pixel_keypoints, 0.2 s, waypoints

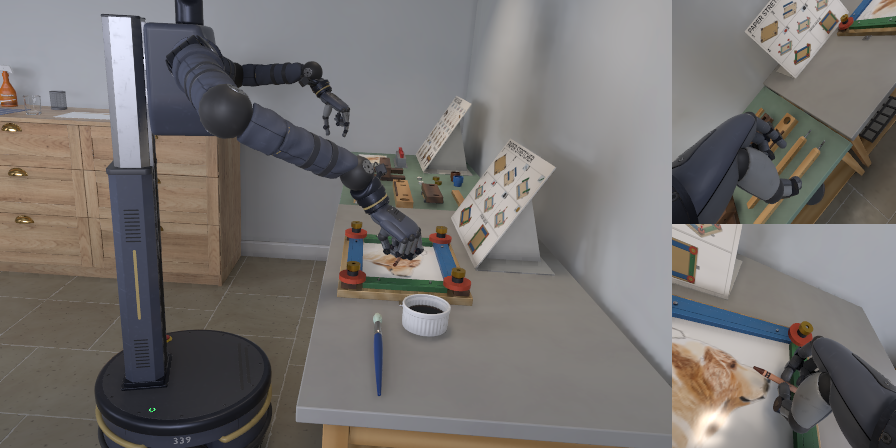R 143 80 1206, -1 89 46, 91 20 -36, 0, tips 17 37 106, 19 54 108, 7 45 63, -10 43 56, -22 42 51. L 1 -317 1880, -4 95 31, -92 -15 36, 28, tips 15 -17 125, 15 -77 126, 6 -43 74, -10 -40 66, -21 -39 60. Base. Camera 501, 4 -95 -31

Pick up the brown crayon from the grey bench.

R562497452552569457564572458t500505498i501494496m500499500r500500500l500500500 L500309500492361501507363499t500500500i501500500m500500500r500500500l500500500 B500500500
